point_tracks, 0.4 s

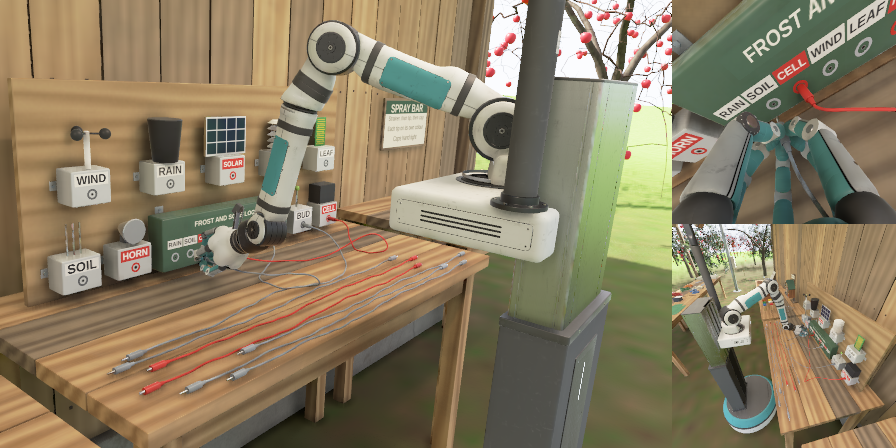R -322 85 1442, -68 29 67, 37 93 -2, 7, tips 0 -10 141, 10 -3 146, 8 8 143, -9 9 143, -11 -3 146. Base. Camera 514, 6 -97 -25
0: (231.9, 244.5, 1.362)
1: (202.3, 252.2, 1.443)
2: (206.4, 262.4, 1.442)
3: (0.000, -0.010, 0.141)
4: (0.010, -0.003, 0.146)
5: (0.008, 0.008, 0.143)
6: (-0.009, 0.009, 0.143)
7: (-0.011, -0.003, 0.146)
base: (0.000, 0.000, 0.000)

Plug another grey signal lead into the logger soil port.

0: (232.0, 244.5, 1.363)
1: (201.7, 250.2, 1.444)
2: (207.4, 264.5, 1.443)
3: (0.000, 0.008, 0.127)
4: (-0.028, 0.009, 0.109)
5: (-0.013, -0.018, 0.114)
6: (0.012, -0.018, 0.115)
7: (0.027, 0.008, 0.109)
